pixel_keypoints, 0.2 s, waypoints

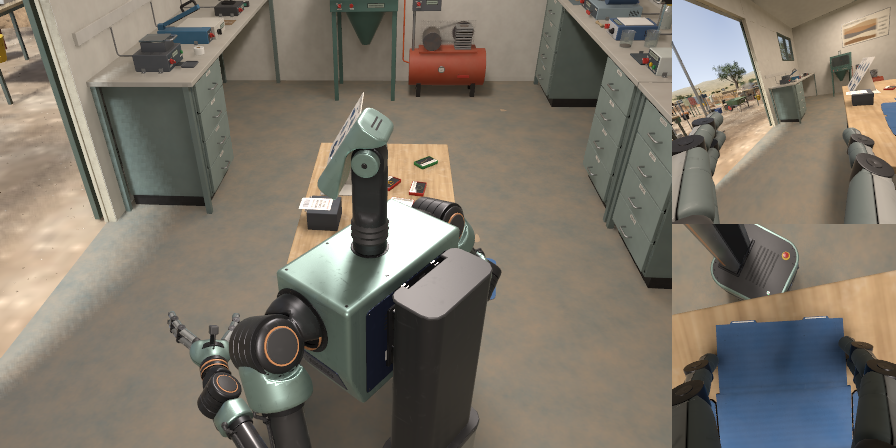R 84 252 1657, -6 94 33, -97 -13 21, 126, tips 0 -81 142, 12 68 147, -12 78 144. L -308 224 1322, -31 -52 79, 92 3 38, 126, tips 0 75 145, 12 -74 147, -12 -74 147. Base. Camera 1955, -4 -83 -56

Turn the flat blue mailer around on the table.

R523567510541630507497612514t500508504i500493501m500493504 L376695500399639500337642500 B500500500
